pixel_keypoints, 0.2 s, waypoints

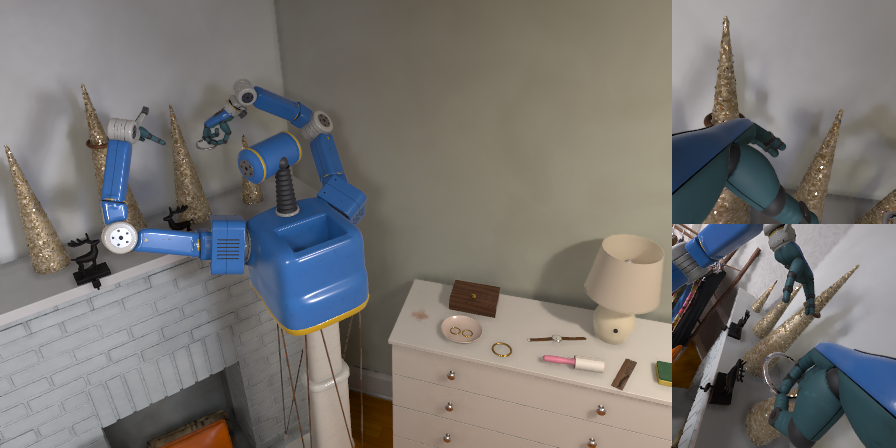R -430 -282 1924, -6 86 50, -100 -3 -7, 0, tips 18 37 106, 19 53 107, 6 45 62. L -630 -290 1831, 47 18 86, 81 29 -51, 88, tips 15 4 125, 21 -99 126, 4 -99 125. Base. Camera 1550, -6 -86 -50

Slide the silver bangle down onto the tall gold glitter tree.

R380334501384382501379382501t501509497i503486488m500500500 L305352515344376506326365514t499501499i500500499m500501500 B500500500
